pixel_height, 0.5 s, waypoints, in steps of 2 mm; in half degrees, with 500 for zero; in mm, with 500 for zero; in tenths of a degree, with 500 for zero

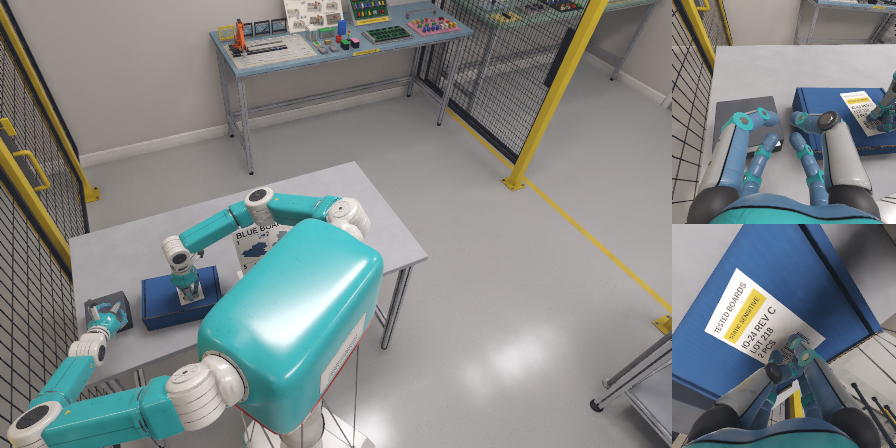R -424 1240 816, 0 100 0, 31 0 -95, 0, tips 0 20 111, 15 0 130, 0 23 131, -11 0 129. L -612 1177 700, -12 45 89, 56 -70 43, 23, tips 0 18 123, 17 0 123, 0 -19 123, -18 0 123. Base. Camera 2185, 4 74 68, 100 -5 0

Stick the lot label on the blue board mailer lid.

R189291474500500500500t500502498i504500501m500495499r494500501 L113308505500500500507t500507500i507500500m500494500r493500500 B500500500
